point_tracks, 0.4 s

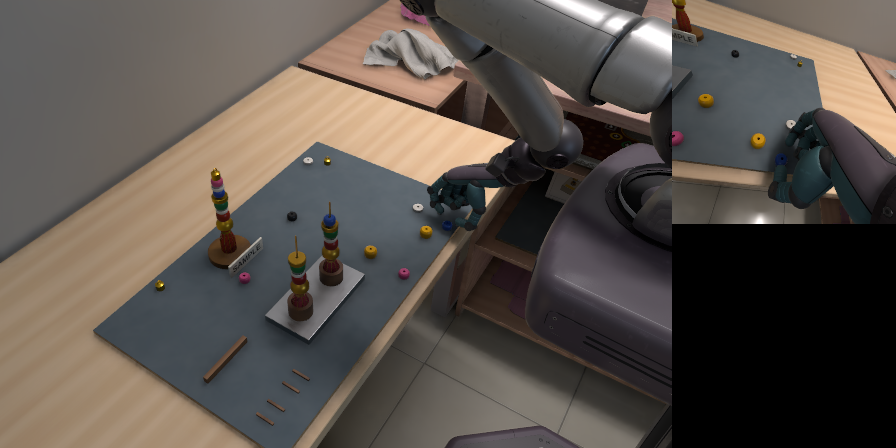R 201 -5 1062, -25 84 48, -66 -51 55, 16, tips 17 25 106, 17 69 108, 6 44 74, -10 40 66, -22 39 59. Base. Camera 1512, -1 -73 -68
0: (471.3, 160.5, 1.004)
1: (455.0, 225.4, 1.052)
2: (439.6, 215.1, 1.072)
3: (0.017, 0.025, 0.106)
4: (0.017, 0.069, 0.108)
5: (0.006, 0.044, 0.074)
6: (-0.010, 0.040, 0.066)
7: (-0.022, 0.039, 0.059)
base: (0.000, 0.000, 0.000)

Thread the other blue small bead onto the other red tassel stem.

0: (470.3, 162.1, 1.006)
1: (454.1, 226.8, 1.054)
2: (438.8, 216.6, 1.074)
3: (0.017, 0.026, 0.106)
7: (-0.021, 0.039, 0.060)
